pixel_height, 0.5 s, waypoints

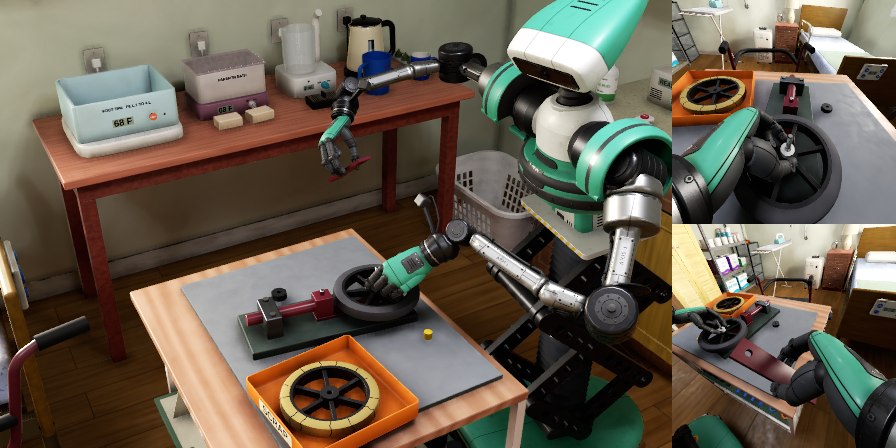R 13 858 1749, 37 77 -52, -81 -1 -59, 31, tips 15 23 124, 24 68 125, 6 69 125, -10 43 56, -22 42 51. L 73 961 1396, -44 77 47, 74 1 67, 18, tips 15 -24 124, 16 -70 125, 7 -44 74, -10 -39 64, -21 -39 58. Base. Camera 1053, -1 50 86, 100 2 0

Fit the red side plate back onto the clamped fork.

R347186189507466520486t503523494i498486496m500490496r500500500l501499501 L398273153502504502506t500504500i500497500m500500501r500499501l500500502 B500500500
